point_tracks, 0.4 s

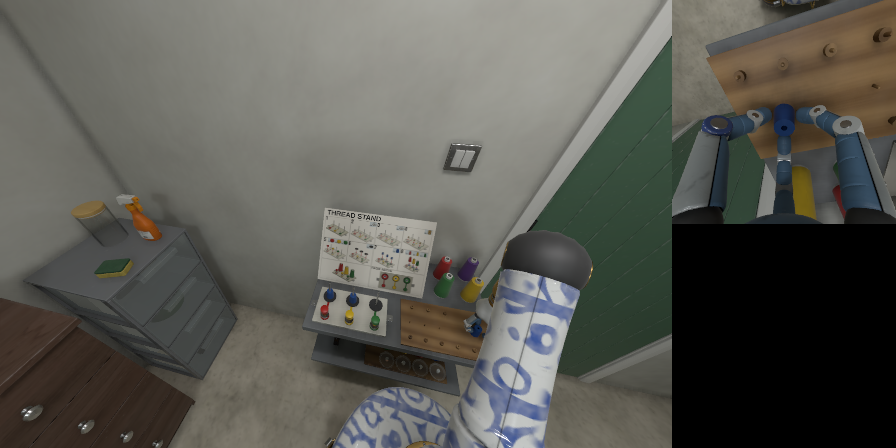R 472 347 743, 0 77 64, -54 -54 64, 33, tips 0 -25 147, 21 12 146, -21 13 147. Base. Camera 784, 0 -76 -65
0: (493.8, 308.5, 0.667)
1: (485.1, 334.4, 0.726)
2: (469.8, 320.9, 0.761)
3: (0.000, -0.025, 0.147)
4: (0.021, 0.012, 0.146)
5: (-0.021, 0.013, 0.147)
base: (0.000, 0.000, 0.000)

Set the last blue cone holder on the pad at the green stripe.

0: (493.8, 308.5, 0.667)
1: (483.2, 332.7, 0.730)
2: (471.6, 322.4, 0.756)
3: (0.000, -0.017, 0.147)
4: (0.016, 0.009, 0.146)
5: (-0.014, 0.009, 0.146)
